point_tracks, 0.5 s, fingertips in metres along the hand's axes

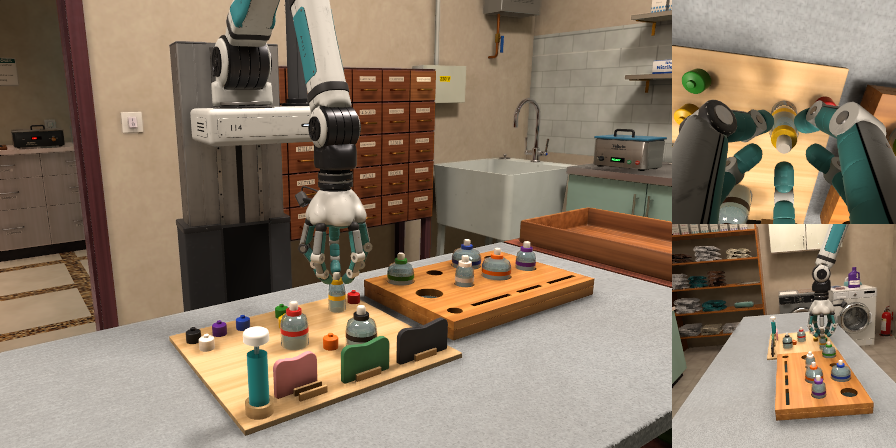R 1 84 966, 1 97 23, 97 4 -24, 40, tips 0 -27 147, 26 -8 147, 16 23 147, -16 22 147, -26 -9 146. Base. Camera 382, -1 -97 -23
0: (334.7, 204.1, 0.938)
1: (319.3, 269.5, 0.973)
2: (351.9, 271.7, 0.958)
3 thumb: (0.000, -0.027, 0.147)
4 index: (0.026, -0.008, 0.147)
5 middle: (0.016, 0.023, 0.147)
6 ring: (-0.016, 0.022, 0.147)
7 little: (-0.026, -0.009, 0.146)
base: (0.000, 0.000, 0.000)

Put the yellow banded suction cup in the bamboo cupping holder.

0: (335.3, 224.0, 0.947)
1: (320.1, 288.2, 0.981)
2: (352.4, 290.6, 0.966)
5 middle: (0.017, 0.023, 0.147)
6 ring: (-0.016, 0.023, 0.147)
7 little: (-0.026, -0.008, 0.146)
